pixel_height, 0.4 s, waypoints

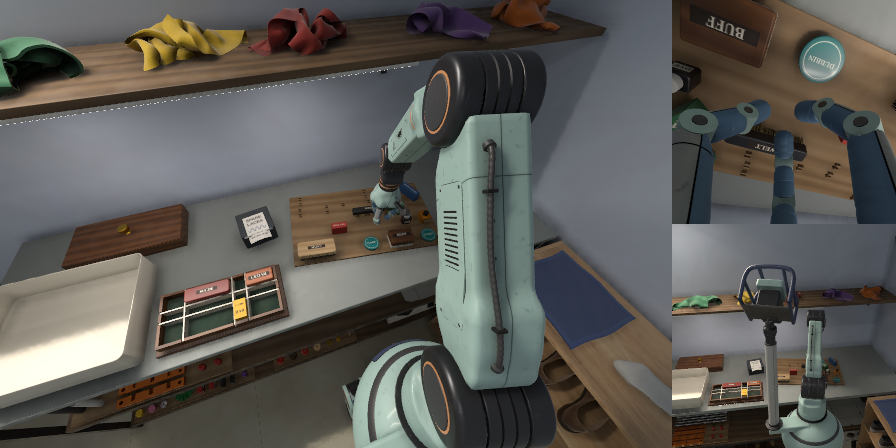R 155 653 528, -1 100 1, -100 -1 -1, 24, tips 0 -22 146, 17 10 146, -17 10 145. Base. Head -18 53. Camera 765, 0 80 61, 100 0 0

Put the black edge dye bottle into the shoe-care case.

R408198117500525499506t500498501i503502501m497502501
